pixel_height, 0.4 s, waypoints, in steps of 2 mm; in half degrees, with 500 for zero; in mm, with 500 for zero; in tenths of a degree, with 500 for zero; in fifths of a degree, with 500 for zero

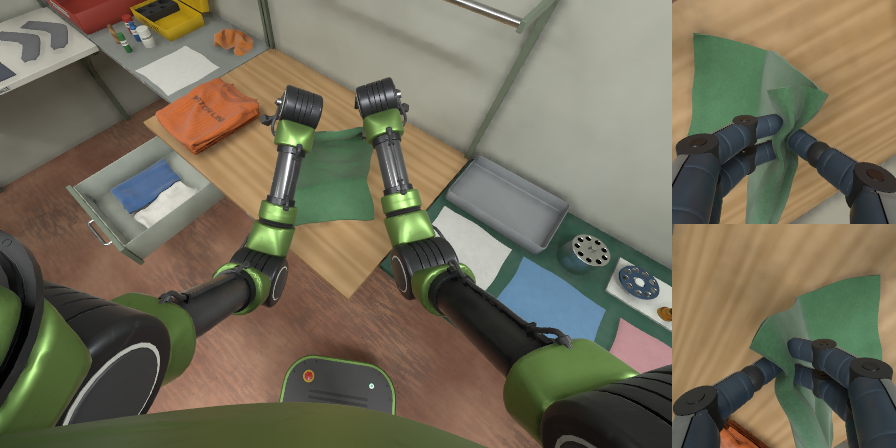R 94 597 644, 2 96 27, -8 27 -96, 2, tips 0 -9 143, 12 11 145, -12 10 145. L -107 597 617, -8 96 26, -26 -28 92, 4, tips 0 11 143, 12 -9 145, -12 -10 145. Base. Head 8 60. Camera 1678, 0 87 50, 100 0 0

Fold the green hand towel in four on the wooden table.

R365130525502504500498t500512494i500490496m500490496 L296136525501500500496t500487493i500509496m500509496 B500500500 E499500
